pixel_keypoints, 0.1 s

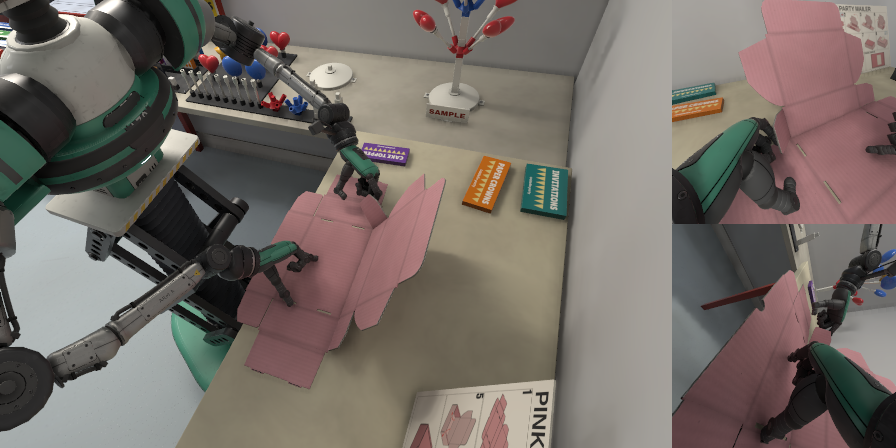R -76 120 883, 61 65 45, 43 -75 51, 73, tips 13 -14 122, 13 105 124, 6 43 74, -10 40 66, -22 39 60. L 47 -49 966, -15 92 35, -85 -30 43, 34, tips 15 -14 109, 15 -81 110, 6 -44 74, -10 -40 66, -22 -39 59. Base. Camera 773, -11 -60 -79

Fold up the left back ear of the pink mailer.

R430533511457606515474564507t513507503i513503500m500500500r500500500l500500500 L522404483510473490526480492t500500500i500501500m500500500r500500500l500500500 B500500500
